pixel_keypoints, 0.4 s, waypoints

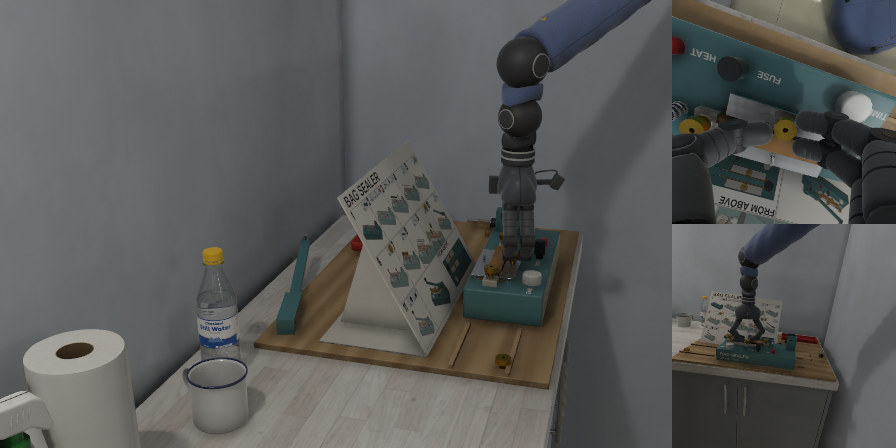R 334 57 1544, 2 94 33, -7 33 -94, 21, tips 0 -23 159, 15 20 161, -15 20 160. Base. Camera 657, -3 -95 -32

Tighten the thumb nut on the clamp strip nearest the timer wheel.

R678451499673535501676549497t500500500i500501499m500502500 B500500500
